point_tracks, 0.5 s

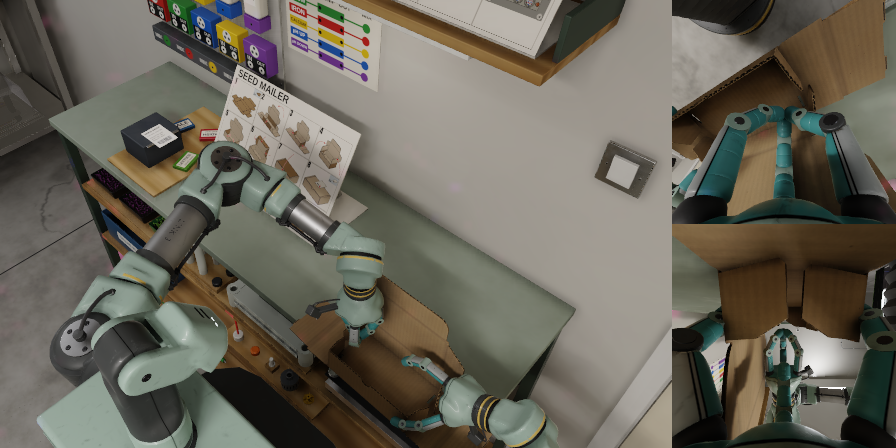R 151 298 1153, -66 -14 74, -75 4 -66, 113, tips 0 -66 146, 67 46 144, -41 23 147. L 45 222 1218, 1 69 72, -73 -49 48, 0, tips 0 9 146, 7 -3 145, -6 -3 145. Base. Camera 1106, 0 -69 -72
0: (466.4, 402.9, 1.065)
1: (437.0, 373.0, 1.197)
2: (390.3, 388.1, 1.109)
3: (0.000, -0.066, 0.146)
4: (0.067, 0.046, 0.144)
5: (-0.041, 0.023, 0.147)
10: (358.5, 297.6, 1.132)
11: (353.8, 331.0, 1.223)
12: (361.2, 336.7, 1.213)
13: (0.000, 0.009, 0.146)
14: (0.007, -0.003, 0.145)
15: (-0.006, -0.003, 0.145)
base: (0.000, 0.000, 0.000)

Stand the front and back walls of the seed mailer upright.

0: (464.9, 403.9, 1.069)
1: (433.0, 374.9, 1.196)
2: (391.8, 388.3, 1.117)
3: (0.000, -0.053, 0.147)
4: (0.058, 0.029, 0.149)
5: (-0.040, 0.023, 0.147)
10: (304.1, 280.7, 1.143)
11: (308.7, 319.1, 1.235)
12: (339.2, 329.8, 1.184)
13: (0.000, 0.038, 0.147)
14: (0.033, -0.019, 0.147)
15: (-0.034, -0.019, 0.147)
